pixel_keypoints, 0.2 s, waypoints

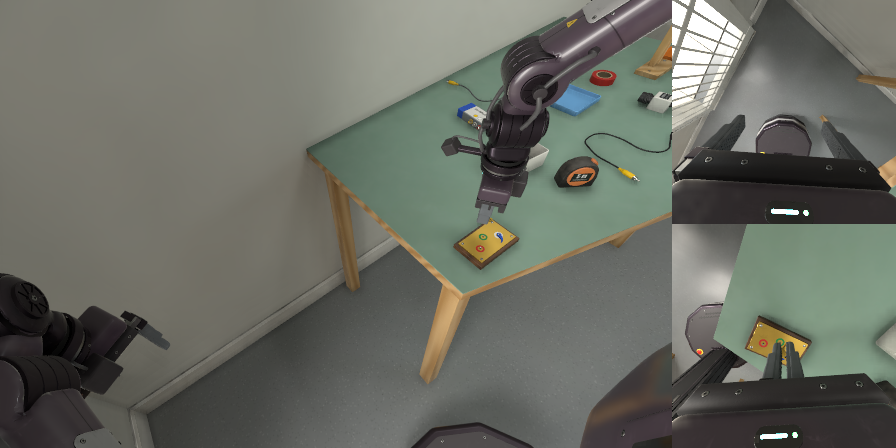R 291 -18 649, 12 63 77, 40 -74 54, 6. L -283 217 451, 12 63 77, 42 -73 54, 110. Base. Camera 595, -12 -63 -77

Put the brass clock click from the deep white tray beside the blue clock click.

R658432519642503519643493514 L228693499327670500255812500 B500500500
